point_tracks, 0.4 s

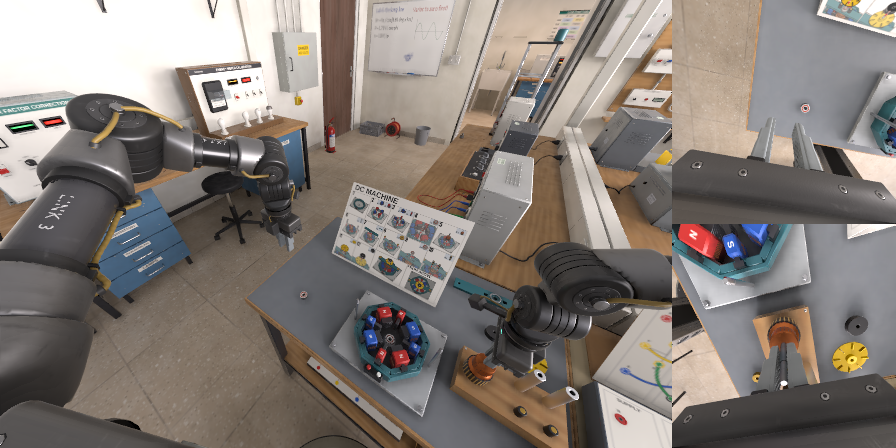R 349 302 504, 0 76 65, 58 -53 62, 10. L -154 63 690, 0 76 65, 82 37 -44, 24. Base. Camera 691, 0 -76 -65
0: (518.6, 333.8, 0.426)
1: (489.4, 363.4, 0.495)
2: (491.3, 351.5, 0.513)
10: (278.9, 212.7, 0.613)
11: (290.4, 246.7, 0.680)
12: (280.0, 240.7, 0.700)
base: (0.000, 0.000, 0.000)

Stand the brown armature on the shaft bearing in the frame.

0: (527.2, 324.8, 0.404)
1: (495.6, 355.0, 0.476)
2: (496.8, 346.8, 0.488)
10: (278.8, 212.7, 0.613)
11: (290.3, 246.6, 0.680)
12: (280.0, 240.6, 0.700)
